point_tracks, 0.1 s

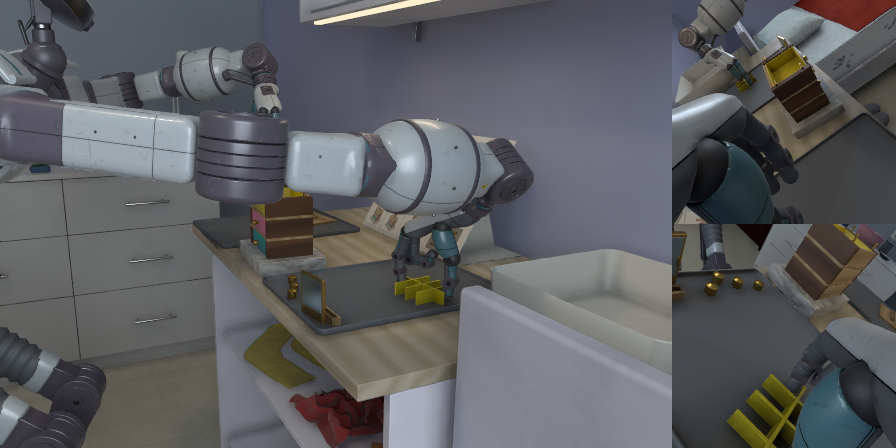R 162 107 1101, -4 96 26, -74 -20 64, 52, tips 22 9 153, 22 107 155, 8 54 93. L -189 -212 1622, 0 97 23, -38 -21 90, 23, tips 22 -36 153, 34 -80 155, 9 -80 154. Base. Camera 388, 0 -97 -23
0: (428.2, 218.3, 1.070)
1: (439.7, 286.8, 1.078)
2: (407.0, 276.4, 1.124)
3: (0.022, 0.009, 0.153)
4: (0.022, 0.107, 0.155)
5: (0.008, 0.054, 0.093)
10: (264.1, 99.3, 1.595)
11: (263.1, 143.9, 1.642)
12: (267.4, 145.4, 1.603)
13: (0.022, -0.036, 0.153)
14: (0.034, -0.080, 0.155)
15: (0.009, -0.080, 0.154)
base: (0.000, 0.000, 0.000)

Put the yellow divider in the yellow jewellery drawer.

0: (428.1, 218.0, 1.070)
1: (438.6, 286.0, 1.080)
2: (408.0, 276.4, 1.123)
3: (0.022, 0.013, 0.153)
4: (0.022, 0.103, 0.155)
10: (264.0, 99.3, 1.595)
11: (263.0, 143.9, 1.642)
12: (267.4, 145.4, 1.603)
13: (0.021, -0.036, 0.153)
14: (0.034, -0.079, 0.155)
15: (0.009, -0.079, 0.154)
